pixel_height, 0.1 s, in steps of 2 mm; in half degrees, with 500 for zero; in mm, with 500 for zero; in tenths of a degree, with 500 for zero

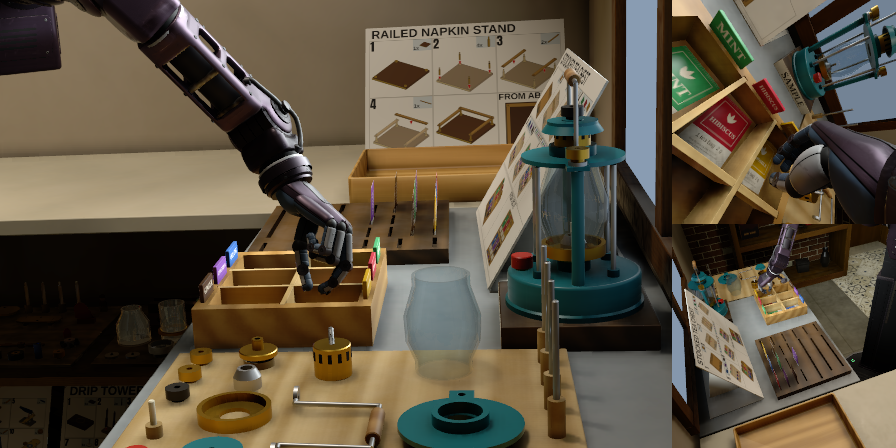R -45 380 1252, -21 92 -34, 96 12 -26, 8, tips 13 29 104, 20 50 105, 5 50 106, -8 34 55, -18 33 50. Base. Camera 1263, -1 24 97, 100 6 0

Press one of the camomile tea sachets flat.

R320301430499500500501t500499500i500500500m500500500r500500500l500500500 B500500500
